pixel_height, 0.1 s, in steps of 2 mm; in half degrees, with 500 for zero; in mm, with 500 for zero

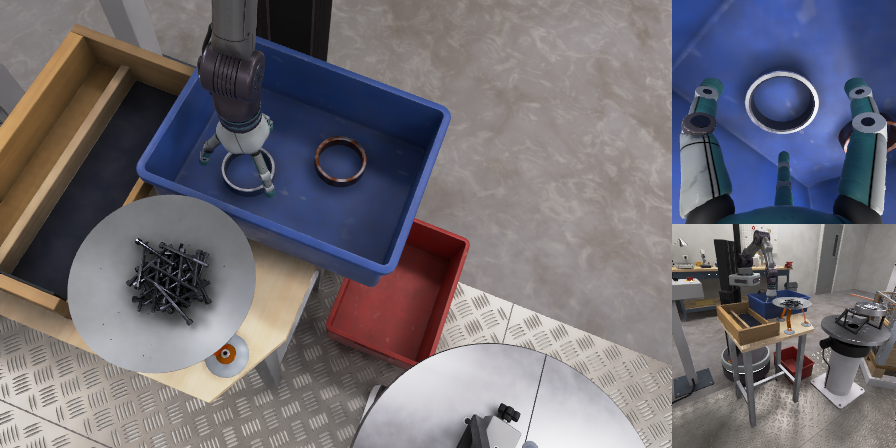R -87 794 415, 0 100 0, 100 0 6, 119, tips 0 -69 123, 59 34 123, -59 34 123. Camera 1647, 7 93 36, 100 -7 0

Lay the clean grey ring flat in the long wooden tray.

R247159426500500500500i500500500
